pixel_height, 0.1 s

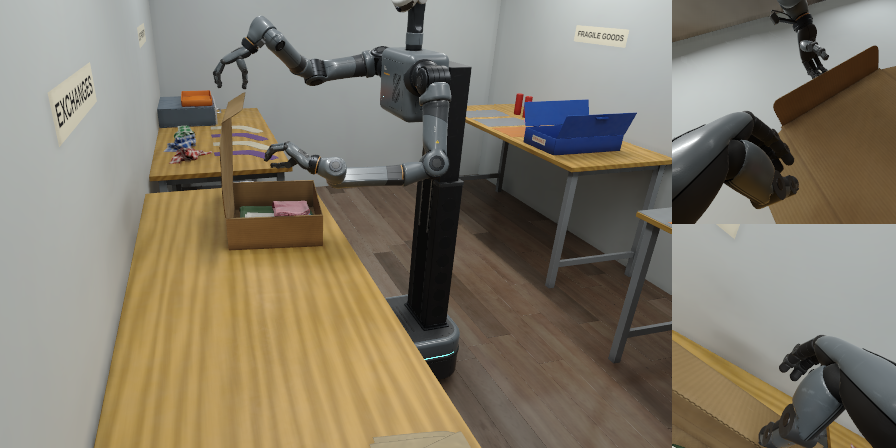R -370 303 1885, -7 100 -2, -99 -7 -14, 70, tips 17 4 124, 28 90 125, 6 90 125, -16 90 121. L -208 516 1662, -89 42 16, 42 91 -7, 14, tips 17 -32 123, 25 -62 125, 6 -62 125, -14 -63 121. Base. Camera 860, 1 41 91, 100 -1 0

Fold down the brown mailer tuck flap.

R228087544500500500494t500504500i500497500m500499500r500497500 L271160343500500500499t500500500i500500499m500500500r500500500 B500500500
